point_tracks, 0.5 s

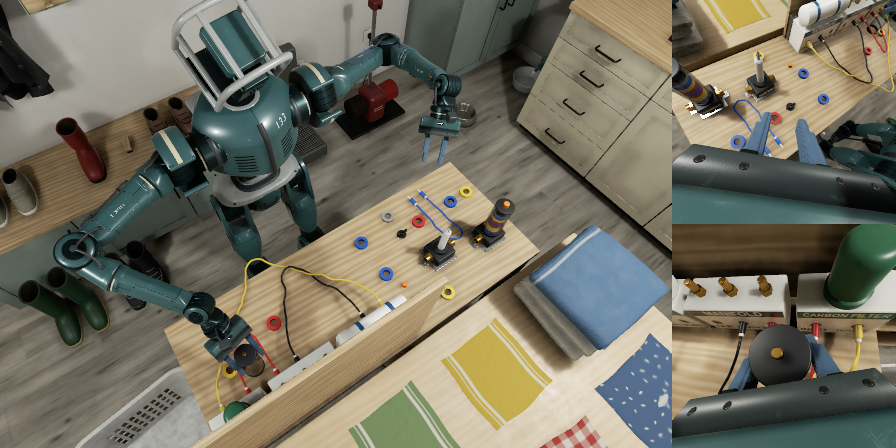R -225 360 1114, 50 75 44, -66 65 -37, 57. L 286 -193 1258, -12 93 35, -98 -17 10, 35. Base. Camera 1264, -1 -50 -87
0: (221.5, 330.6, 1.062)
1: (260.1, 348.7, 1.129)
2: (238.5, 371.4, 1.100)
10: (439.8, 117.1, 1.215)
11: (422.1, 156.7, 1.260)
12: (440.7, 159.5, 1.255)
base: (0.000, 0.000, 0.000)

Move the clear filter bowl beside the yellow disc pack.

0: (222.7, 331.5, 1.073)
1: (260.4, 349.7, 1.139)
2: (239.8, 371.4, 1.111)
10: (439.7, 117.0, 1.216)
11: (422.0, 156.7, 1.261)
12: (440.6, 159.5, 1.255)
